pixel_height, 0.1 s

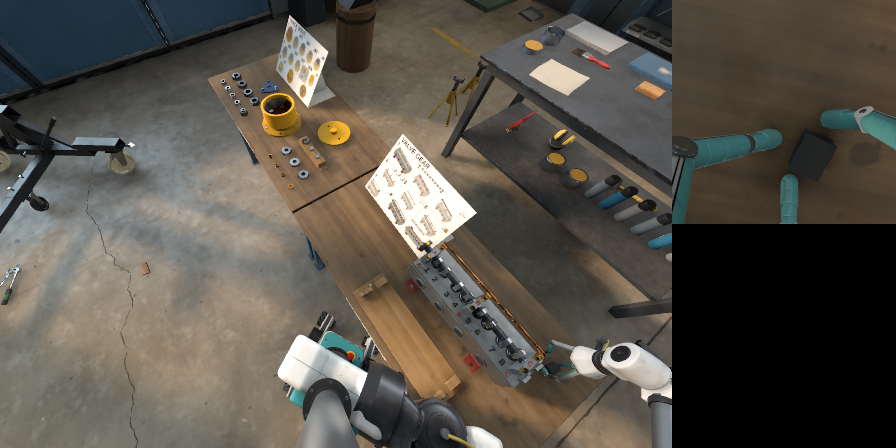R 732 1004 -33, 0 100 0, 27 0 -96, 45, tips 0 -9 200, 36 21 200, -28 22 199. Base. Camera 1016, -1 89 45, 100 1 0

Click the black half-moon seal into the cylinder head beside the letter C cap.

R548360016500498500498t500501500i496496501m499500500 B500500500
